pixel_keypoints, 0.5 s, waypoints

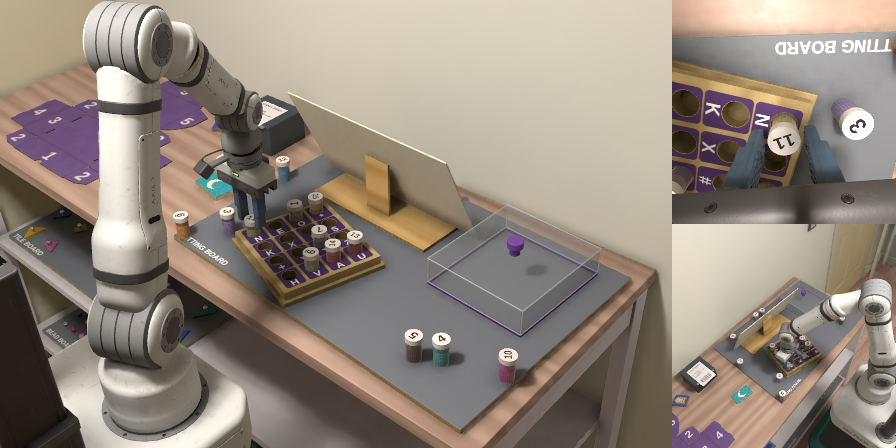R -157 -13 1616, 5 81 58, -74 -36 57, 35. Base. Camera 996, -5 -81 -58

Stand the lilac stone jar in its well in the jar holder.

R387371505 B500500500
